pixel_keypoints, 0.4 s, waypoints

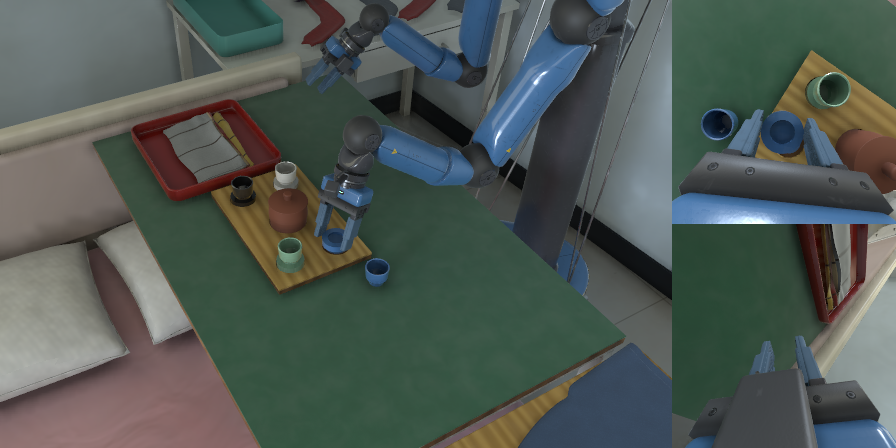R -51 -368 1904, -66 66 37, -71 -38 -60, 33. L -5 26 1481, -25 88 40, -79 -42 44, 57. Base. Camera 1097, 2 -74 -67

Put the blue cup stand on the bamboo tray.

L512435521484500521510523522 B500501500
